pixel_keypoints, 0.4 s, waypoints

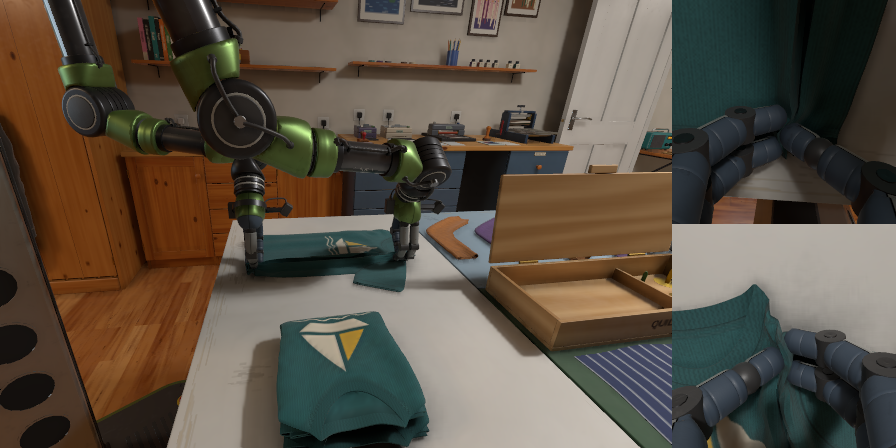R 147 68 762, -3 93 38, 18 38 -91, 0, tips 0 -8 142, 12 9 144, -12 7 144. L -175 80 708, -3 93 38, 17 37 -91, 0, tips 0 6 142, 12 -7 144, -12 -7 144. Base. Camera 362, 3 -93 -37

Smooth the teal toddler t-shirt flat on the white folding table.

R569454491561526496564532496t500518490i500485493m500487494 L413460490417542496417536495t500483490i500515493m500514493
